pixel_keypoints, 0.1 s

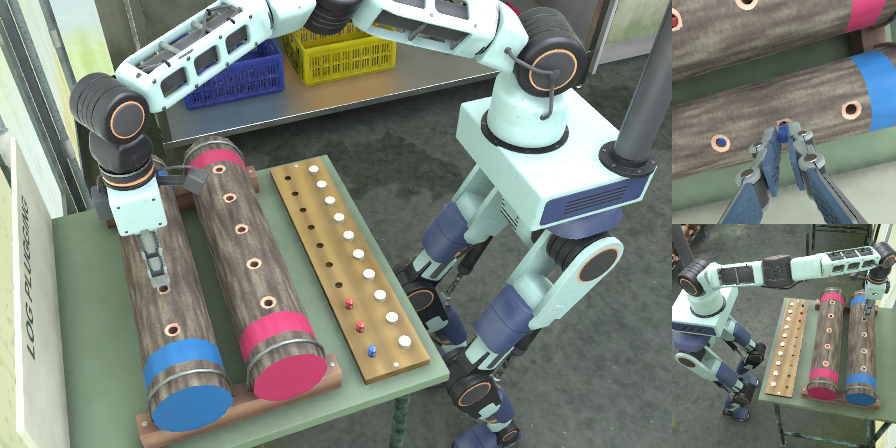R -258 66 937, 0 70 71, 34 67 -66, 11. Base. Camera 887, 0 -70 -71

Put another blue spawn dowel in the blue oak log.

R305483504321562502324580506 B500500500
